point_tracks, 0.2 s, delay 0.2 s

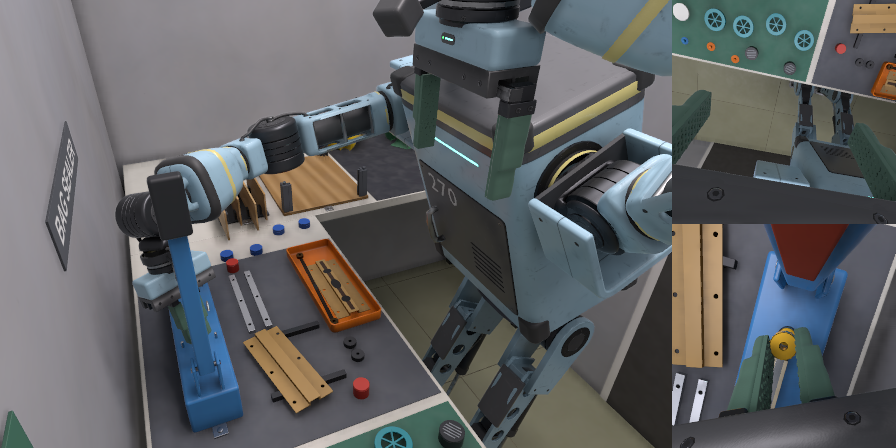R -228 176 797, 27 91 30, -64 40 -65, 18. L 113 -62 450, 1 85 52, -37 -48 79, 110. Base. Camera 1529, -1 -85 -53
0: (168.8, 265.2, 0.760)
1: (205.4, 323.9, 0.809)
2: (186.1, 336.7, 0.784)
10: (474.9, 17.3, 0.387)
11: (421.2, 132.7, 0.502)
12: (502.3, 185.8, 0.399)
base: (0.000, 0.000, 0.000)

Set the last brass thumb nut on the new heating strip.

0: (170.5, 276.3, 0.772)
1: (202.8, 336.2, 0.815)
2: (192.9, 343.0, 0.802)
10: (474.5, 17.7, 0.387)
11: (420.9, 133.0, 0.502)
12: (502.0, 186.2, 0.399)
